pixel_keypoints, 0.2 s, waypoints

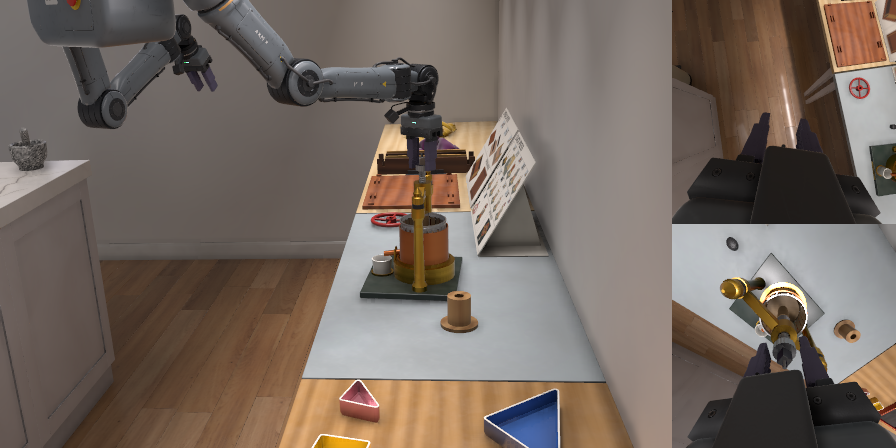R 212 -147 1893, 6 95 30, 67 19 -72, 43. L -385 -410 2274, 28 64 72, 90 9 -44, 40. Base. Camera 758, -5 -95 -30

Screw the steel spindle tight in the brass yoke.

R584338500572410488597408512 L354244500378293500362292500 B500500500
